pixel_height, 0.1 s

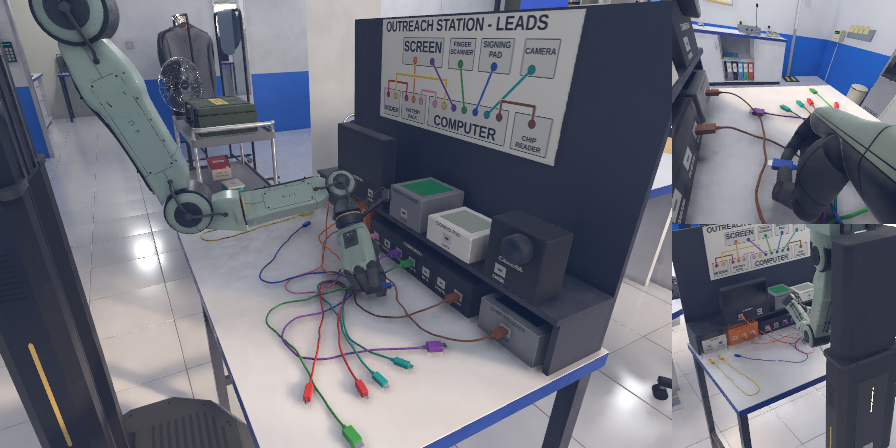R 100 535 801, 43 90 -8, -18 0 -98, 0, tips 21 42 128, 25 65 131, 8 53 79, -13 49 71. Camera 566, -1 42 91, 100 1 0

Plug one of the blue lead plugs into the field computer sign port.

R383290032500500499501t502510496i502490494m500500497r500501497
